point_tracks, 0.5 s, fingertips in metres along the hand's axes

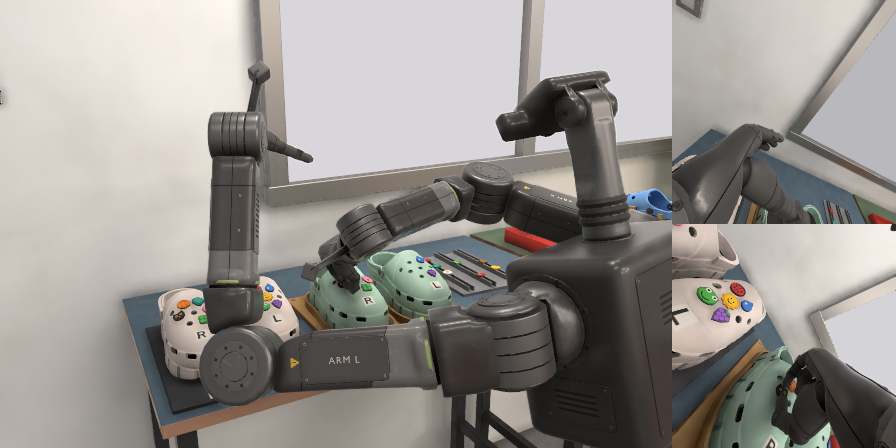R 17 114 1079, 22 72 65, -56 -45 69, 6, tips 18 32 107, 18 60 109, 6 45 66, -10 42 59, -22 40 54. L -96 -123 995, 59 16 79, 77 18 -61, 96, tips 15 12 123, 21 -106 124, 4 -106 125, -13 -107 122, -28 -104 102. Base. Camera 509, -3 -96 -27
0: (329.3, 238.5, 1.000)
1: (347.6, 286.6, 1.070)
2: (339.9, 279.6, 1.087)
3 thumb: (0.018, 0.032, 0.107)
4 index: (0.018, 0.060, 0.109)
5 middle: (0.006, 0.045, 0.066)
6 ring: (-0.010, 0.042, 0.059)
7 little: (-0.022, 0.040, 0.054)
10: (229.9, 134.1, 0.901)
11: (304.7, 156.9, 0.960)
12: (257.9, 149.8, 1.031)
13 thumb: (0.015, 0.012, 0.123)
14 index: (0.021, -0.106, 0.124)
15 middle: (0.004, -0.106, 0.125)
16 ring: (-0.013, -0.107, 0.122)
17 little: (-0.028, -0.104, 0.102)
base: (0.000, 0.000, 0.000)

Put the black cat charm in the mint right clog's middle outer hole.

0: (329.3, 238.5, 1.000)
1: (347.9, 286.8, 1.069)
2: (339.7, 279.3, 1.088)
3 thumb: (0.018, 0.031, 0.107)
4 index: (0.018, 0.061, 0.109)
6 ring: (-0.010, 0.041, 0.060)
7 little: (-0.021, 0.040, 0.054)
10: (229.8, 134.1, 0.900)
11: (304.7, 156.8, 0.959)
12: (257.9, 149.8, 1.031)
